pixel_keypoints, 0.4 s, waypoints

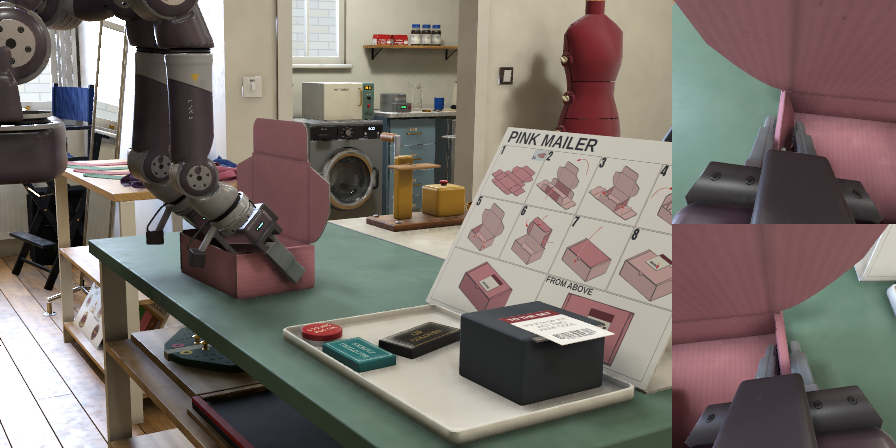R -74 77 1382, 63 67 39, 55 -2 -84, 20. L -188 38 1553, 52 62 58, 53 30 -79, 28. Base. Camera 357, 0 -98 -18

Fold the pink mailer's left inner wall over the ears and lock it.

R404502501449573500460574503 L355472502399540506391530500 B500500500
